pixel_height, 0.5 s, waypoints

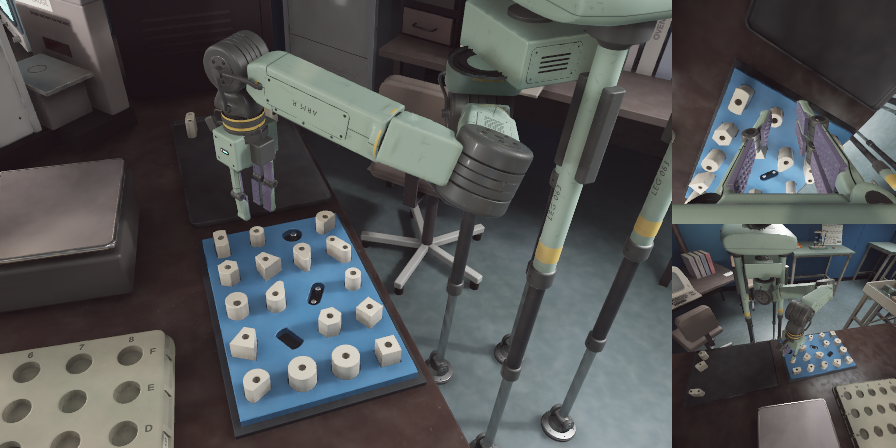R -138 571 745, 0 100 1, 67 0 74, 31. Base. Camera 659, 0 64 77, 100 0 0

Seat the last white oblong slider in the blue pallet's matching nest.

R246142089 B500500500
